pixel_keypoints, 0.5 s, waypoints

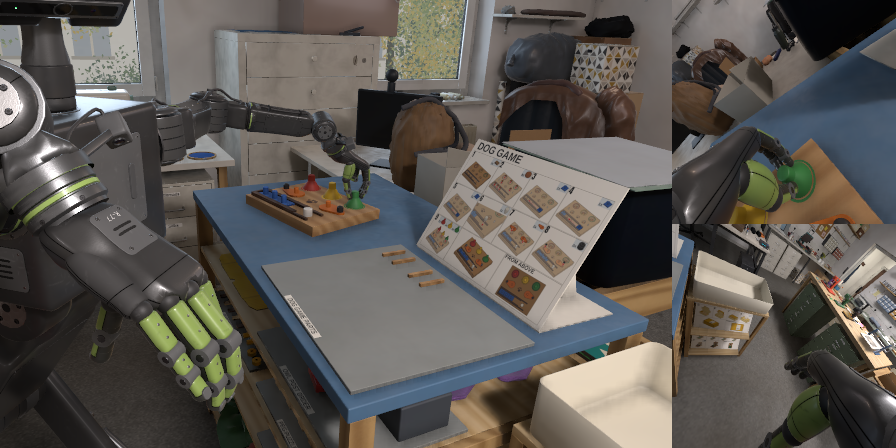R -141 113 436, -4 93 36, 97 13 -22, 96, tips 15 -12 123, 21 106 124, 4 106 125, -13 107 122, -28 104 102. L 53 -85 1500, -3 93 35, -83 17 -53, 18, tips 15 -30 125, 24 -63 126, 6 -64 125, -10 -42 57, -22 -41 52. Base. Camera 526, 4 -93 -36

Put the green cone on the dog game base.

R315501501 L520391501510456498525452503t500506500i500494500m500495500r500502507l501502507 B500500500
